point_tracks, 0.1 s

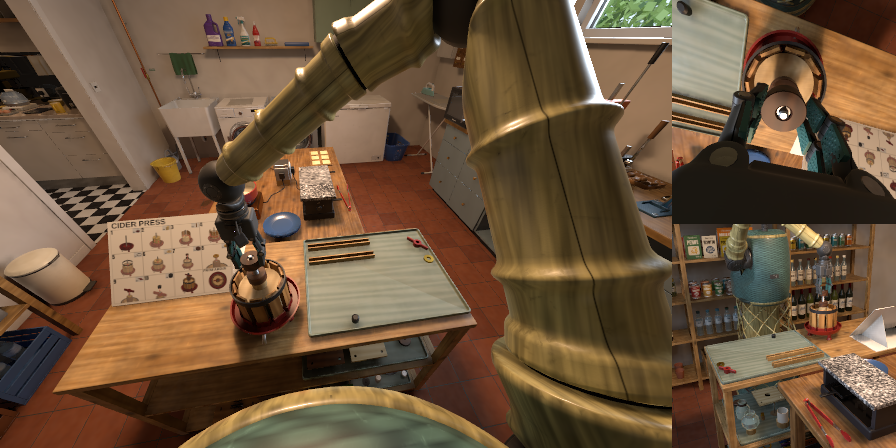R -234 89 610, 0 76 65, -99 9 -12, 50. Base. Head -8 40. Camera 739, 0 -77 -64
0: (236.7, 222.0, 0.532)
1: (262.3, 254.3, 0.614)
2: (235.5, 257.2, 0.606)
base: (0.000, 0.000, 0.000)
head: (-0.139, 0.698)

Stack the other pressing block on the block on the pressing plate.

0: (239.7, 229.7, 0.549)
1: (262.5, 260.4, 0.629)
2: (240.0, 262.9, 0.622)
head: (-0.137, 0.698)
